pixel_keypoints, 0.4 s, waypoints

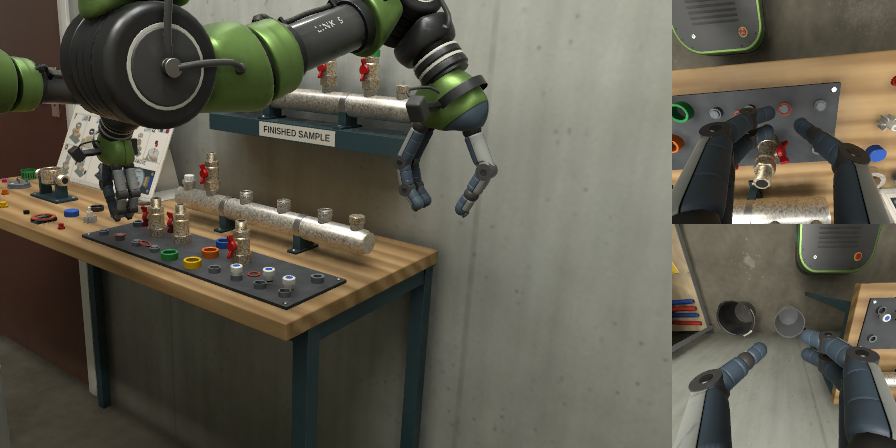R 129 -30 773, -4 96 27, -84 -18 51, 37, tips 0 -28 146, 12 27 147, -12 27 147. L -409 -27 1193, -3 96 27, -68 -22 70, 21, tips 0 20 146, 12 -18 147, -12 -18 147. Base. Camera 375, 3 -96 -28

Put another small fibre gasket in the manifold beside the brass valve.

R612313500t500500500i500500500m500500500 L280411508280499509290508506t500500500i500499500m500500500 B500500500
